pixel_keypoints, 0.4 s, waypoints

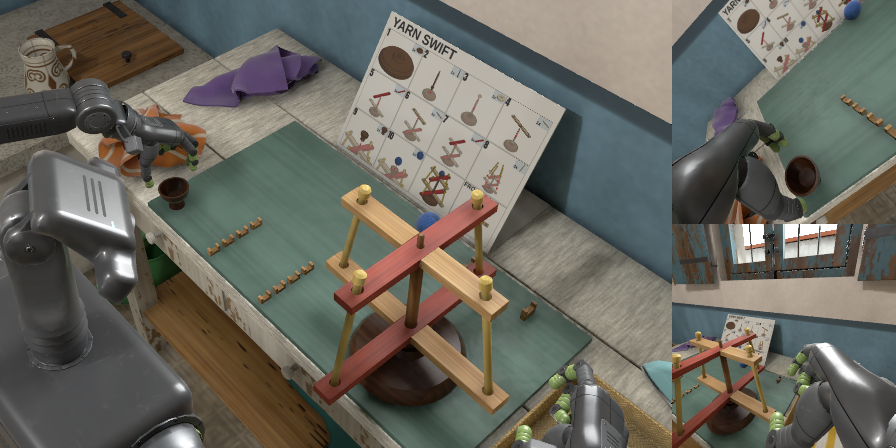R 225 205 902, -38 6 92, 59 -75 29, 33, tips 15 13 110, 15 80 110, 7 43 74, -10 40 66, -21 39 60. L -312 -98 1505, 0 69 73, -80 44 -41, 72, tips 15 -3 125, 23 -90 125, 6 -90 125, -10 -40 66, -21 -39 60. Base. Camera 1119, 0 -69 -72

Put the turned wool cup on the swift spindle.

R771797500684801499710739501t499499500i501500500m500501499r500500499l500500500 L328373519315460518360428519t500500500m500500500r500500500l500500500 B500500500
